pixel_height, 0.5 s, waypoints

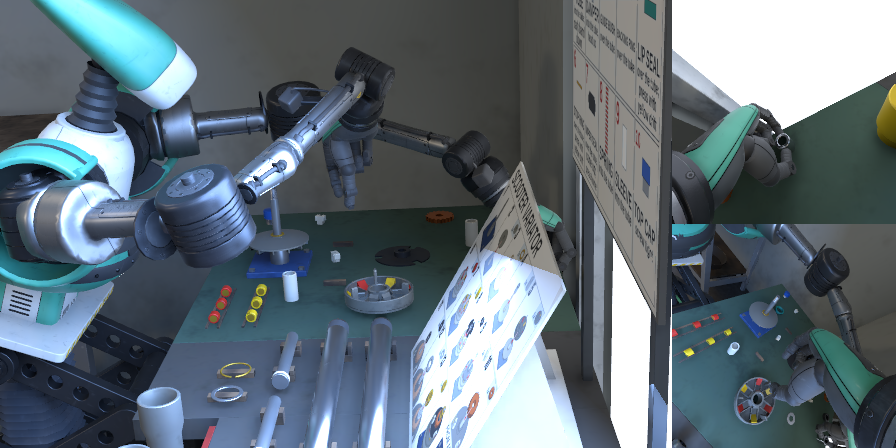R -21 453 1477, 0 100 0, -27 0 96, 28, tips 15 17 124, 15 77 125, 6 43 74, -10 41 66, -22 39 59. L 275 616 1508, 0 98 -20, -100 1 7, 9, tips 17 -29 106, 18 -63 108, 7 -44 68, -10 -40 61, -21 -40 55. Base. Camera 626, -2 32 95, 100 7 0

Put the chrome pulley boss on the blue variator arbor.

R339195173500523500500t500500500i500500500m500500500r500500500l500500500 L520256041501515501491t500496498i501507497m500500496r500499496l500499497
